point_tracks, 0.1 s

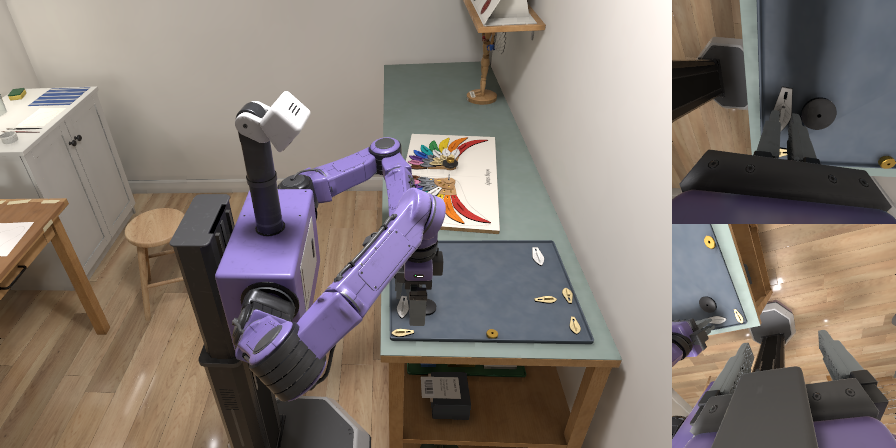R 158 150 1031, 7 80 59, -9 60 -80, 94. L 182 184 1397, 6 80 60, 98 7 -20, 16. Base. Camera 1893, -6 -80 -59
0: (416.9, 252.2, 0.960)
1: (414.2, 279.4, 1.077)
2: (416.4, 320.7, 0.986)
10: (403.7, 257.9, 1.325)
11: (409.8, 292.6, 1.394)
12: (396.4, 291.4, 1.401)
base: (0.000, 0.000, 0.000)

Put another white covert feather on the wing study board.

0: (416.9, 252.1, 0.960)
1: (414.2, 279.2, 1.077)
2: (416.3, 320.5, 0.986)
10: (402.8, 264.1, 1.329)
11: (408.8, 298.6, 1.397)
12: (395.5, 297.4, 1.404)
